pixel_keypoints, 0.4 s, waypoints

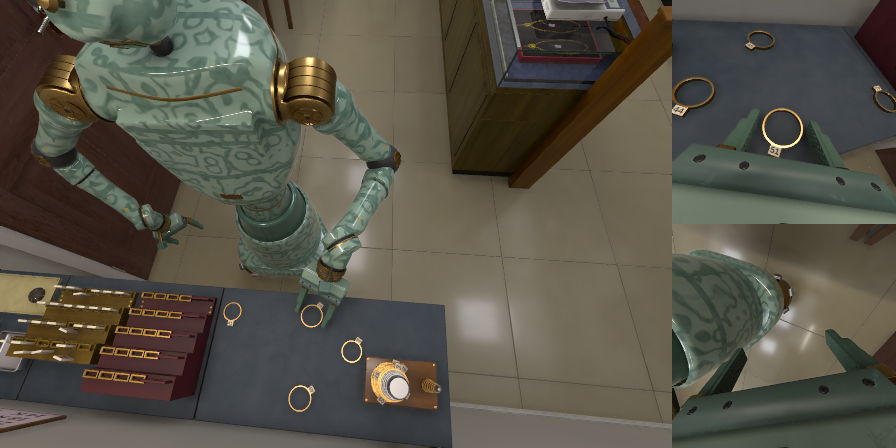R -591 40 1213, 27 31 91, -86 51 9, 110. L -60 226 760, -35 88 33, -87 -43 23, 65. Base. Camera 1650, -4 -40 -92

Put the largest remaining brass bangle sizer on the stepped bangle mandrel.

R329500500 L491574500462621499489645501 B500500500
